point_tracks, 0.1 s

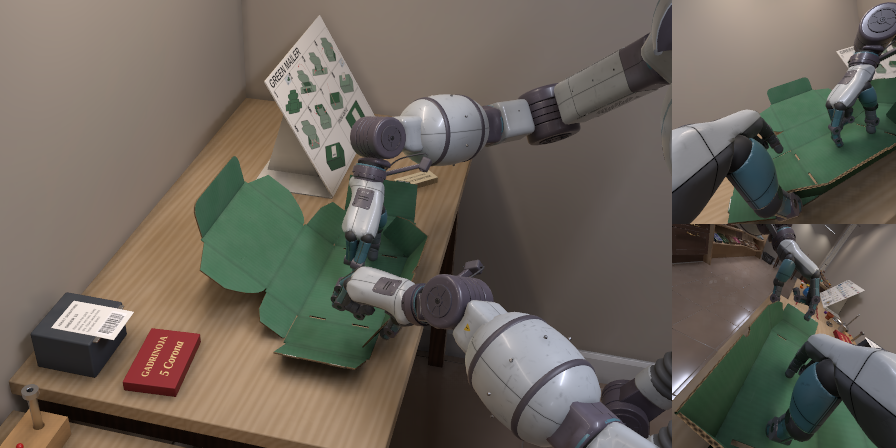R 55 82 1721, -1 84 55, -36 51 -78, 50, tips 21 9 153, 20 105 154, 9 55 84. L 45 158 1520, -21 52 83, 85 52 -11, 50, tips 21 -9 153, 22 -106 155, 8 -54 93. Base. Camera 1028, 1 -84 -54
0: (365.4, 213.4, 1.655)
1: (369.3, 255.8, 1.749)
2: (357.1, 275.4, 1.694)
3: (0.021, 0.009, 0.153)
4: (0.020, 0.105, 0.154)
5: (0.009, 0.055, 0.084)
10: (378.7, 282.5, 1.421)
11: (378.7, 325.8, 1.517)
12: (343.8, 304.2, 1.524)
13: (0.021, -0.009, 0.153)
14: (0.022, -0.106, 0.155)
15: (0.008, -0.054, 0.093)
base: (0.000, 0.000, 0.000)

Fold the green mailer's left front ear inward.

0: (365.6, 220.9, 1.666)
1: (369.8, 262.9, 1.758)
2: (358.5, 281.8, 1.706)
3: (0.021, 0.013, 0.154)
4: (0.021, 0.104, 0.155)
5: (0.009, 0.055, 0.088)
10: (363.2, 260.6, 1.445)
11: (370.8, 311.3, 1.529)
12: (334.6, 294.7, 1.542)
13: (0.022, -0.010, 0.153)
15: (0.008, -0.054, 0.094)
